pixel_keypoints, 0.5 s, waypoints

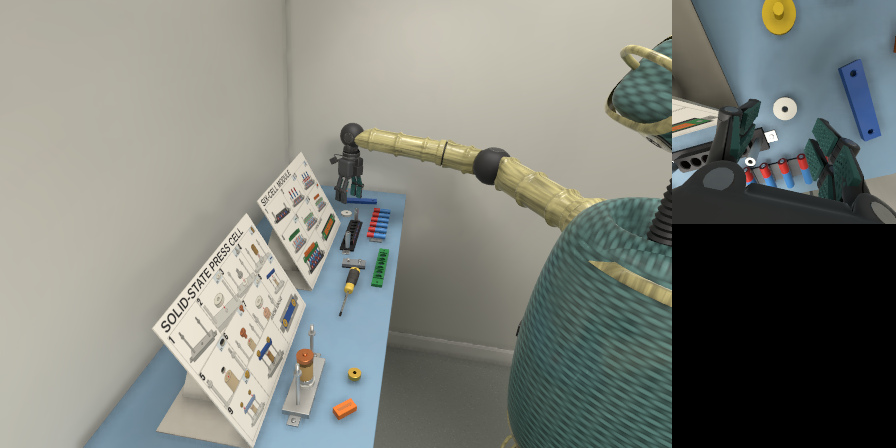R 48 -107 1591, -4 89 46, 71 -30 64, 69. Base. Camera 737, 3 -88 -47

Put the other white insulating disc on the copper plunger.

R512415506502465507519455507 B500500500
